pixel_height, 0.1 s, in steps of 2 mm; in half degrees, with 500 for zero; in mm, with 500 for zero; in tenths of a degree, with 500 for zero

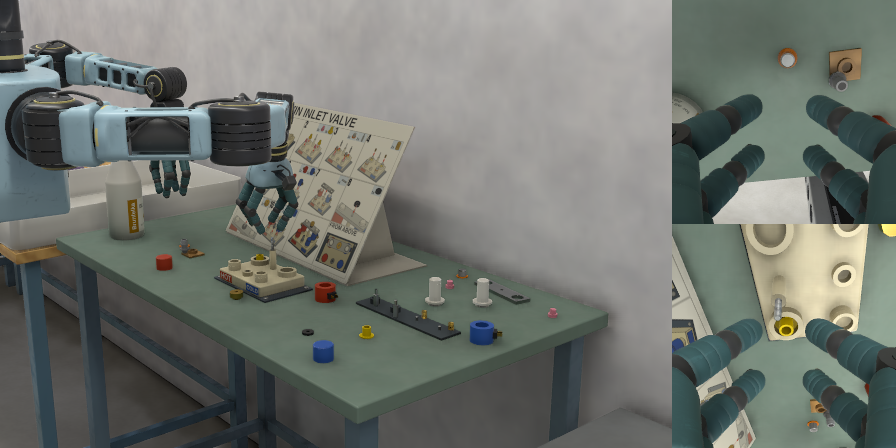R -135 463 1683, -10 98 17, -86 0 -51, 25, tips 19 -21 131, 19 21 131, -19 20 131, -19 -21 131. L -354 449 1901, 0 100 0, 51 0 -86, 26, tips 19 21 131, 19 -21 131, -19 -21 131, -19 21 131. Base. Camera 1354, 0 27 96, 100 1 0

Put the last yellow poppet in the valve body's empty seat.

R285227448496500498501t500500500i500500500m500500500r500500500 L170187453500500500501t500500500i500500500m500500500r500500500
